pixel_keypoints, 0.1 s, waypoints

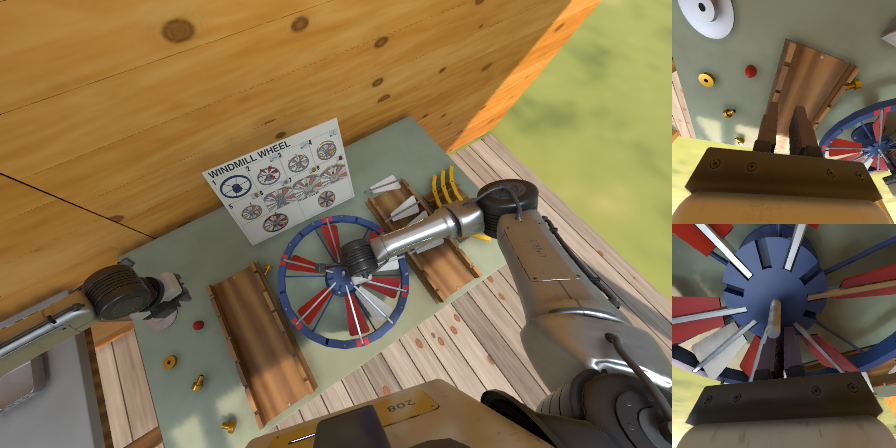R 62 140 706, 5 35 94, -27 -90 35, 6. L -391 184 579, 1 36 93, 79 -58 22, 18. Base. Head -15 69. Camera 801, 0 -36 -93

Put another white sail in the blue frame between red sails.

R521556506519572508518564503 L306603500350601500336616500 B500500500 E502498
